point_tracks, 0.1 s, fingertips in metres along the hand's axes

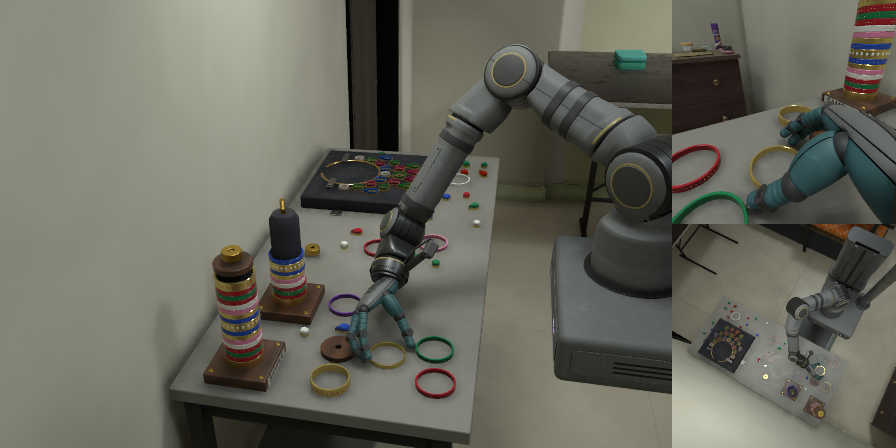R 81 193 1089, 30 91 -29, -89 16 -42, 67, tips 13 -1 105, 18 79 106, 4 79 105. Base. Camera 709, -4 -88 -48
0: (362.6, 275.1, 1.124)
1: (410.3, 340.0, 1.107)
2: (362.2, 353.2, 1.070)
3 thumb: (0.013, -0.001, 0.105)
4 index: (0.018, 0.079, 0.106)
5 middle: (0.004, 0.079, 0.105)
base: (0.000, 0.000, 0.000)

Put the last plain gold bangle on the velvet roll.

0: (362.9, 277.7, 1.125)
1: (406.9, 343.7, 1.105)
2: (366.4, 354.8, 1.074)
3 thumb: (0.012, 0.008, 0.105)
4 index: (0.018, 0.070, 0.106)
5 middle: (0.004, 0.075, 0.105)
base: (0.000, 0.000, 0.001)
